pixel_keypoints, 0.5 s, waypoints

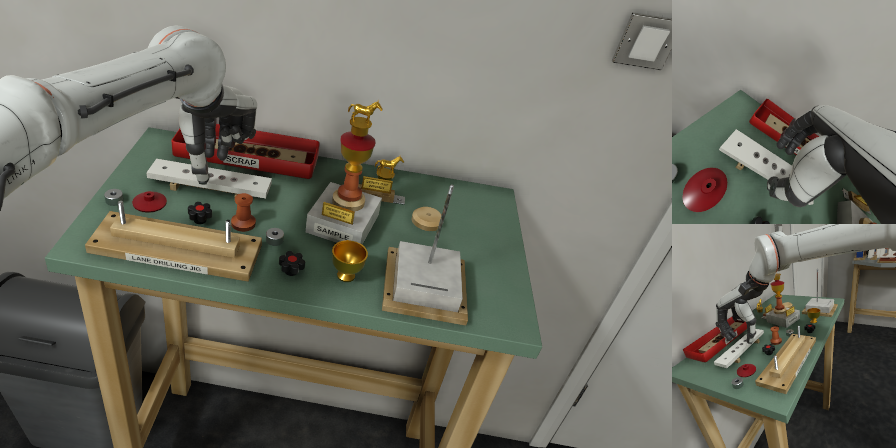R -227 -113 1055, -10 74 66, 14 -65 75, 54, tips 21 29 177, 34 104 178, 9 105 178, -14 58 93, -30 56 85. Camera 1513, 11 -77 -62

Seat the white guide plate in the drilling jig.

R370339517366443513380406517t500500500i500500500m500501500r500500500l500500499
